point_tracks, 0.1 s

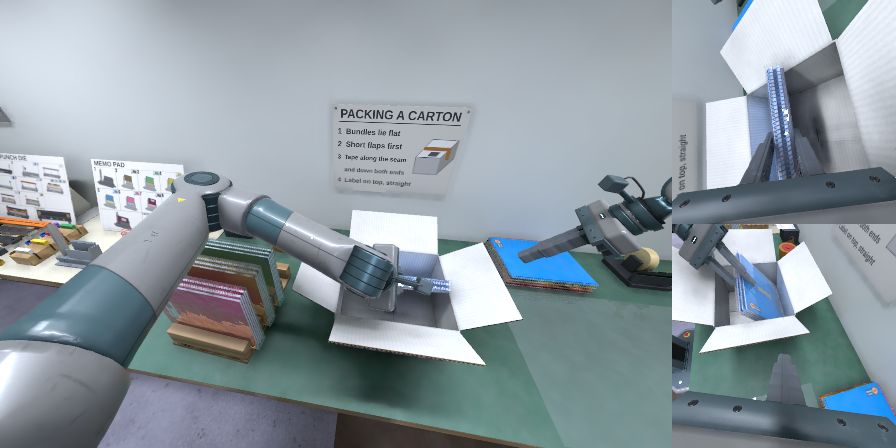R 454 77 561, -50 49 71, 49 -52 70, 0. L 161 147 607, 43 27 86, -12 96 -24, 34. Base. Camera 638, 0 -80 -60
0: (589.3, 231.5, 0.475)
1: (525.8, 257.7, 0.554)
2: (525.1, 252.5, 0.568)
10: (385.8, 276.3, 0.504)
11: (396.6, 290.5, 0.601)
12: (397.8, 269.2, 0.614)
base: (0.000, 0.000, 0.000)

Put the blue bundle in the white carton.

0: (589.8, 231.6, 0.474)
1: (526.1, 257.8, 0.553)
2: (525.4, 252.6, 0.567)
10: (385.7, 276.7, 0.504)
11: (396.0, 298.6, 0.597)
12: (398.1, 261.8, 0.619)
